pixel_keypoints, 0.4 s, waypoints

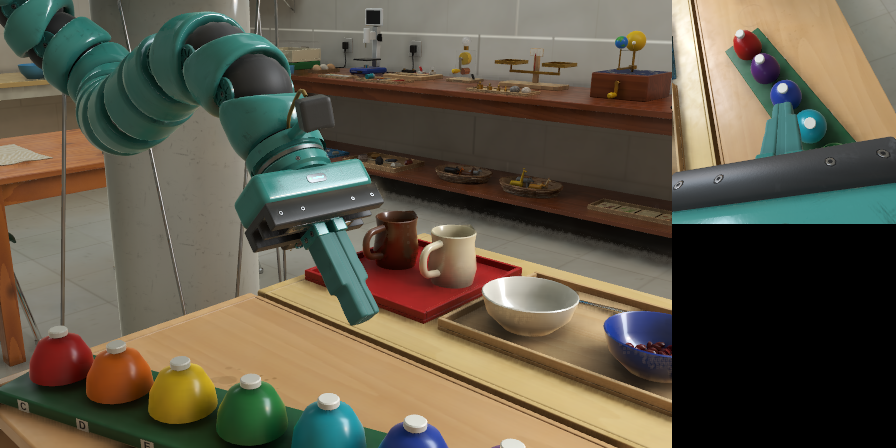R 18 65 579, 42 85 -31, -79 18 -59, 0. Camera 368, 0 -96 -29

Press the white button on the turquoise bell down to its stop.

R431523499499711499479722499
